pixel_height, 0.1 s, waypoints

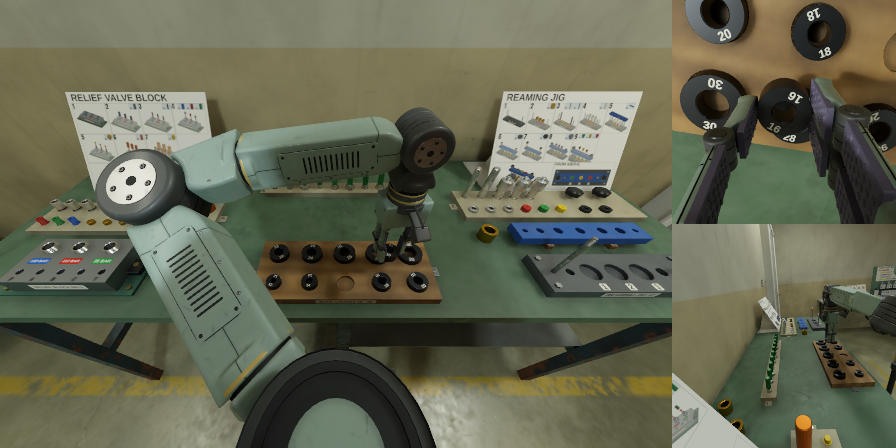R 119 389 303, 0 100 1, -98 1 -18, 37. Base. Head 0 46. Camera 474, 0 72 69, 100 0 0

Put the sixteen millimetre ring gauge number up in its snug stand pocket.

R367256086499503500490 B500500500 E497500
